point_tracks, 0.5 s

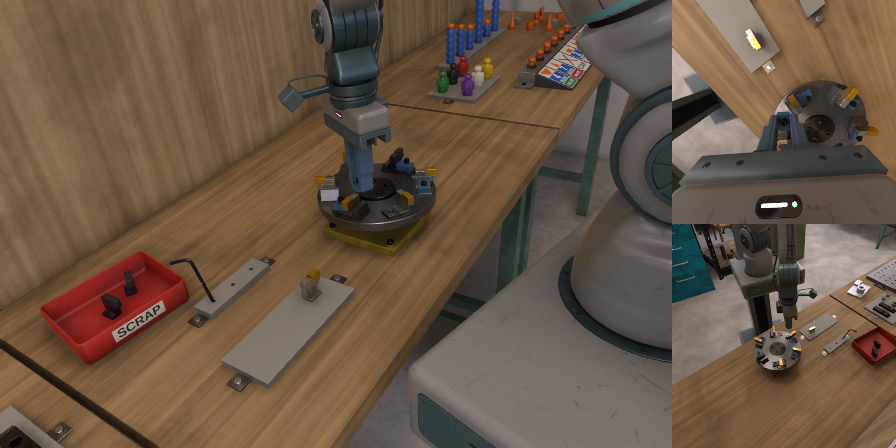R 37 -66 790, 11 83 54, -45 -45 78, 17. Base. Camera 525, -10 -83 -55
0: (352.6, 99.6, 0.725)
1: (366.2, 182.9, 0.776)
2: (354.1, 173.4, 0.804)
base: (0.000, 0.000, 0.000)

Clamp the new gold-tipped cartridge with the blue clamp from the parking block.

0: (383.4, 111.8, 0.743)
1: (391.9, 190.2, 0.800)
2: (385.0, 184.9, 0.815)
